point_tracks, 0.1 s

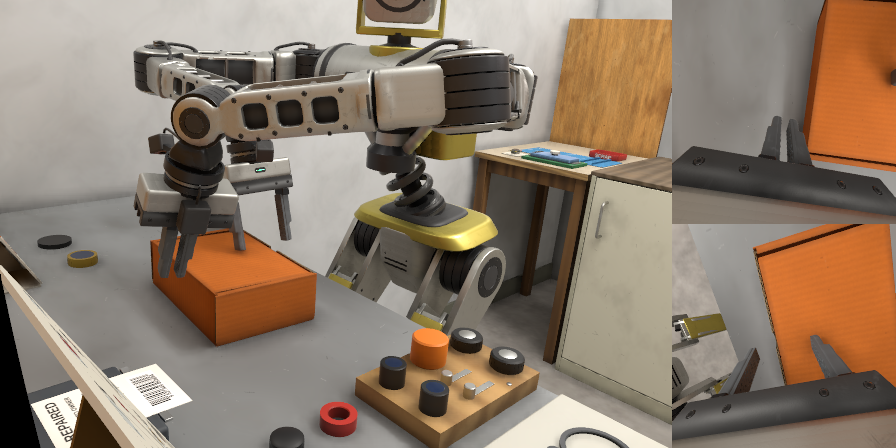R -116 22 912, 13 98 12, -80 17 -57, 72. L -210 54 739, -31 84 44, 85 3 53, 10. Base. Camera 391, 5 -95 -30
0: (250.7, 161.3, 0.898)
1: (286.6, 231.4, 0.938)
2: (235.8, 242.3, 0.886)
10: (189.5, 183.5, 0.686)
11: (182.9, 264.9, 0.747)
12: (159.8, 265.2, 0.732)
base: (0.000, 0.000, 0.000)

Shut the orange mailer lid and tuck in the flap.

0: (248.5, 149.8, 0.897)
1: (284.0, 220.7, 0.937)
2: (233.3, 230.7, 0.884)
10: (214.2, 193.2, 0.666)
11: (192.1, 281.9, 0.709)
12: (165.4, 278.6, 0.688)
